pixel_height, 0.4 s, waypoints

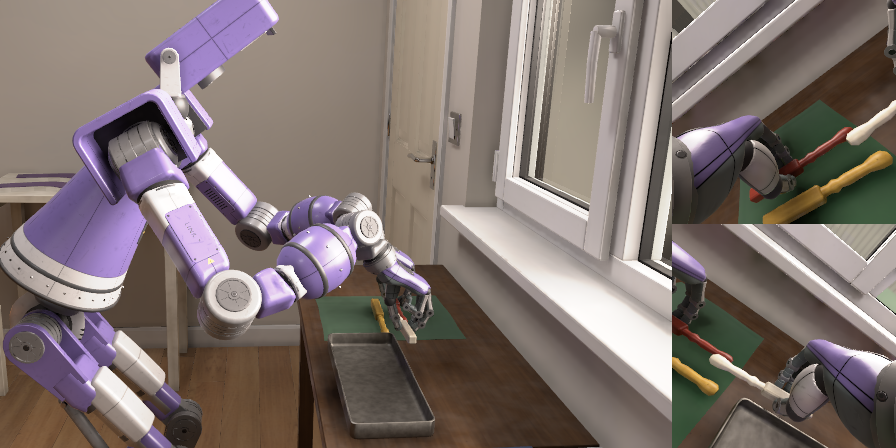R 154 517 1254, 0 100 0, 99 0 10, 12, tips 15 33 124, 24 59 126, 6 60 125, -10 44 55. L 151 542 1459, -1 100 1, -99 -1 -10, 13, tips 15 -31 124, 23 -60 126, 6 -59 125, -11 -44 55. Base. Camera 584, 1 25 97, 100 -3 0

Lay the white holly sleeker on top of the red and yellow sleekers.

R405323068500500500488t502515495i498491497m499494497r500500500 L394308020499500499487t501486495i499507498m500506497r500500500
